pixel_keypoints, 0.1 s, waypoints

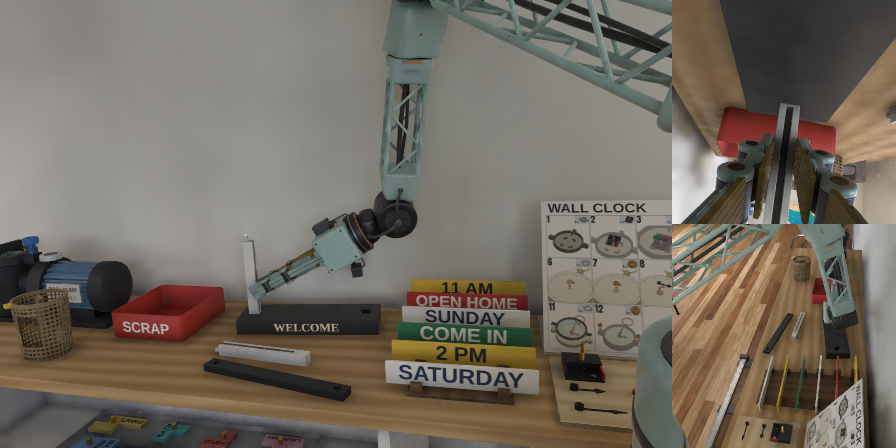R -163 139 1219, -85 48 22, -13 21 -97, 21. Camera 463, -5 -98 -20

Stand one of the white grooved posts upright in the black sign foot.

R471557501428592492425596509
